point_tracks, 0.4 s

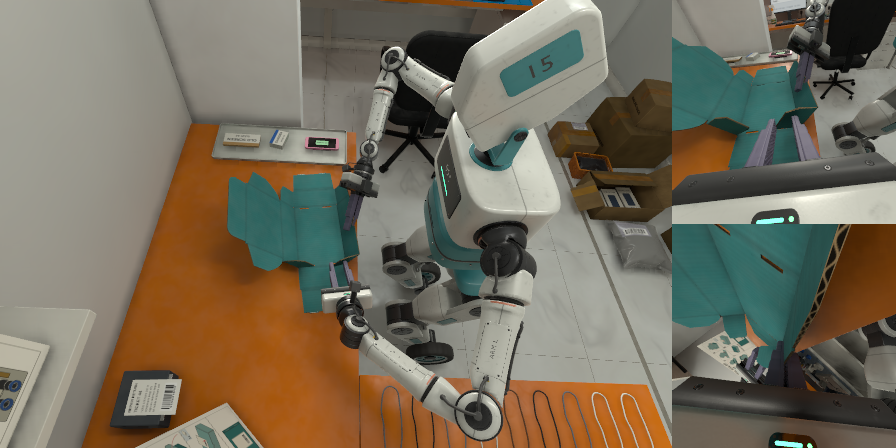R 41 11 1195, -26 96 -5, 79 24 57, 3. L 8 127 1088, -14 -49 86, 99 -8 11, 30. Base. Camera 1793, 5 -54 -84
0: (357.2, 190.8, 1.200)
1: (345.0, 225.5, 1.188)
2: (350.4, 227.1, 1.201)
10: (344.2, 292.4, 0.985)
11: (345.9, 265.2, 1.091)
12: (329.3, 266.8, 1.085)
base: (0.000, 0.000, 0.000)

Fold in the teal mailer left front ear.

0: (357.3, 191.0, 1.200)
1: (345.5, 225.9, 1.189)
2: (350.3, 227.3, 1.200)
10: (339.1, 276.2, 1.008)
11: (341.1, 251.0, 1.114)
12: (324.8, 252.5, 1.108)
